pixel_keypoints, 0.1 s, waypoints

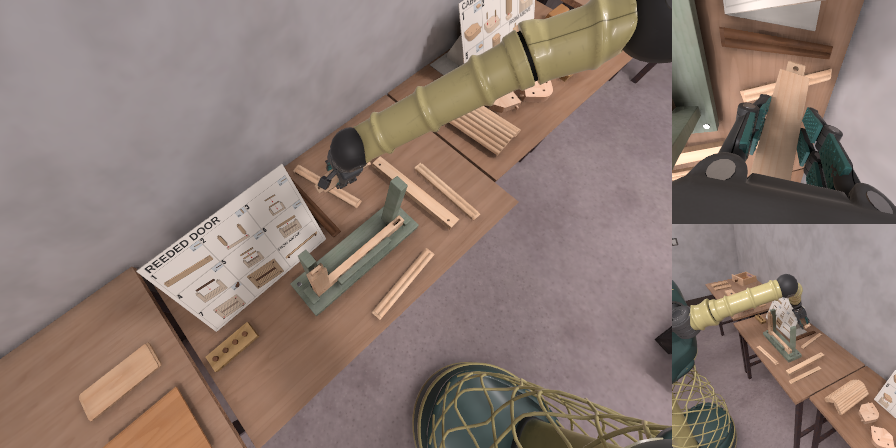R 11 -142 881, -9 5 99, -48 -88 0, 44. Base. Camera 952, -3 -39 -92

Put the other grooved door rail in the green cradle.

R522446404523460421504446414 B500500500
